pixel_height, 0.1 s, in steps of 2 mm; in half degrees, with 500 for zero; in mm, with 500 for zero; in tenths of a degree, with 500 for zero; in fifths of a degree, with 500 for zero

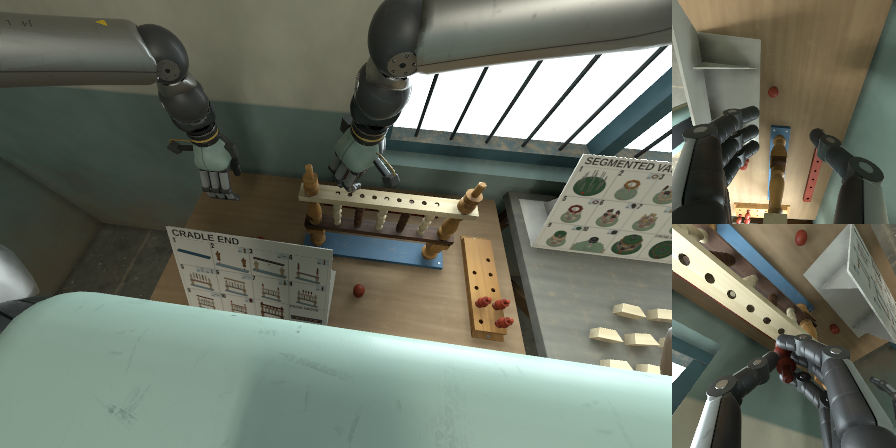R 35 441 370, -12 98 16, -79 1 -61, 12, tips 0 -14 143, 23 1 142, 0 15 145, -23 1 141. L -266 520 418, 1 100 0, 13 0 99, 59, tips 0 39 145, 23 -36 147, 0 -37 146, -23 -37 147. Base. Head 8 60. Camera 1543, 0 87 50, 100 0 0

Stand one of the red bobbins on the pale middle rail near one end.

R351177550499500501489t500508497i500501500m500494499r500498499 L231182511500500500499t500500500i500500500m500500500r500500500 B500500500
